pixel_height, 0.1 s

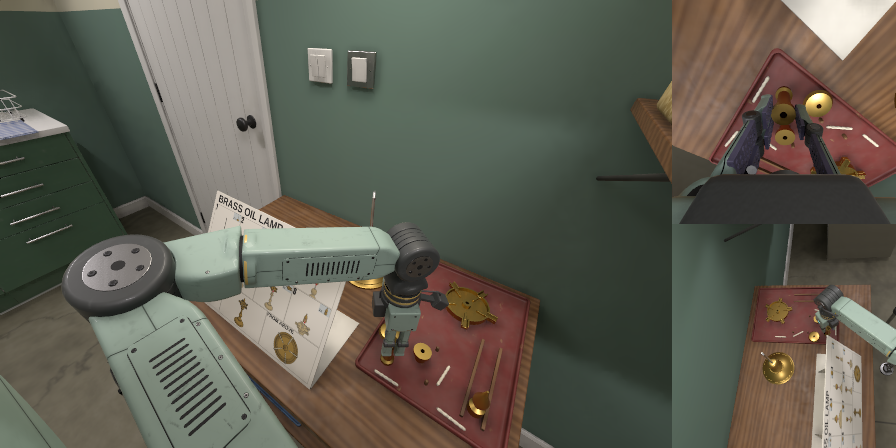R 115 529 316, 1 100 0, 0 0 100, 28. Base. Camera 614, 0 59 81, 100 0 0

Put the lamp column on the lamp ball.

R391337091500500500472 B500500500
